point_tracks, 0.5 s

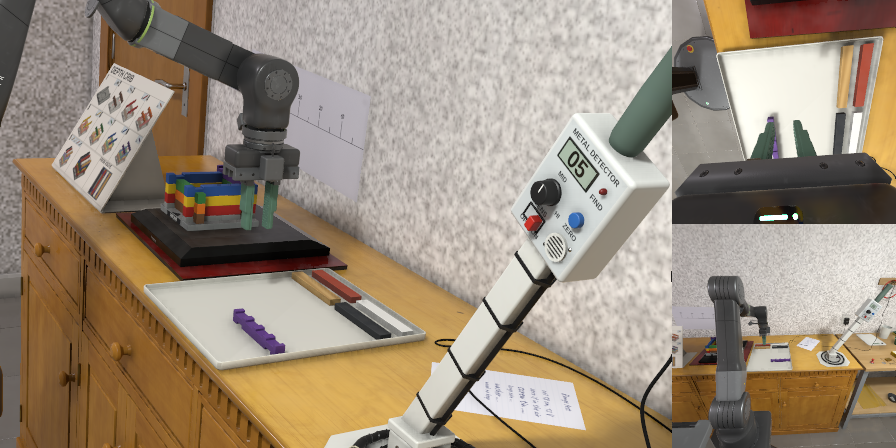R -126 -5 1453, -10 96 27, 86 -5 51, 26. Base. Camera 559, 10 -96 -27
0: (262.3, 146.3, 1.421)
1: (242.9, 220.6, 1.441)
2: (269.0, 219.2, 1.465)
base: (0.000, 0.000, 0.000)

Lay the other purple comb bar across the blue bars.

0: (267.3, 212.8, 1.334)
1: (246.5, 290.8, 1.355)
2: (274.2, 288.1, 1.378)
